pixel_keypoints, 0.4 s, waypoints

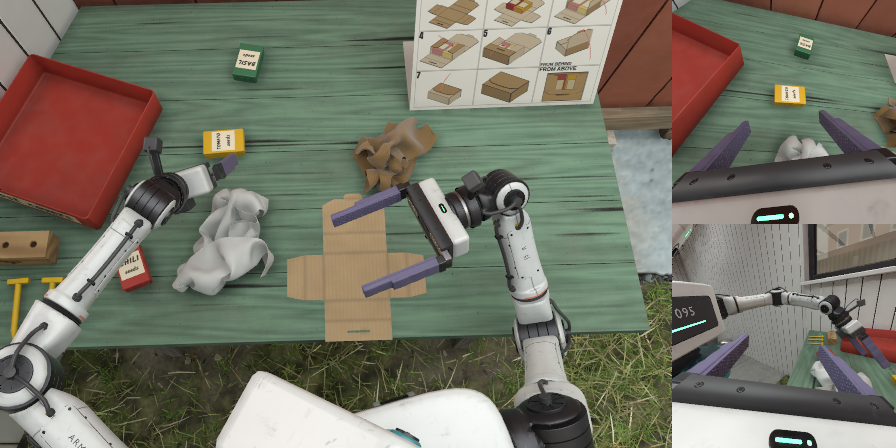R 28 44 903, -93 37 -6, -34 -76 56, 128. L -270 -107 1148, 8 -30 95, 95 -27 -16, 128. Base. Camera 1144, 0 -35 -94

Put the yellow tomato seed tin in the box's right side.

R588499501535599502502488502 L371414545415389552345398528 B500500500
